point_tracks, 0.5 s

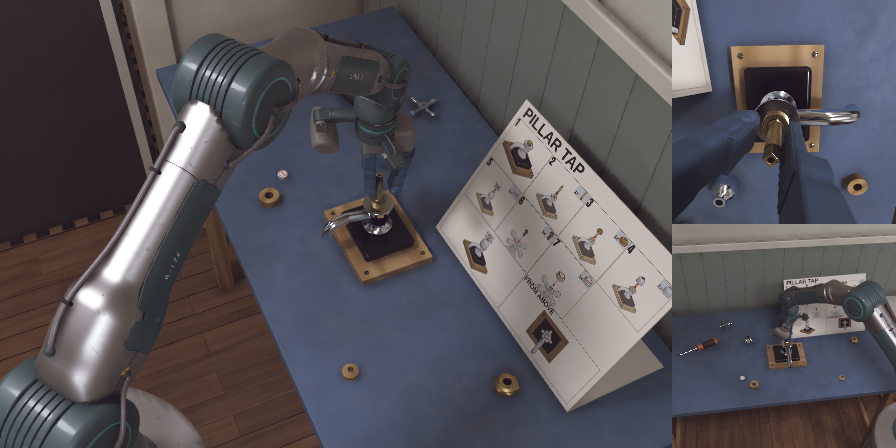R 67 -63 1403, 1 64 76, -100 8 -5, 24. Base. Camera 2000, -1 -64 -77
0: (375.3, 136.2, 1.311)
1: (386.0, 185.5, 1.404)
2: (360.8, 187.5, 1.402)
base: (0.000, 0.000, 0.000)

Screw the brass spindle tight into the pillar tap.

0: (379.2, 139.2, 1.306)
1: (381.0, 180.8, 1.411)
2: (372.5, 198.4, 1.385)
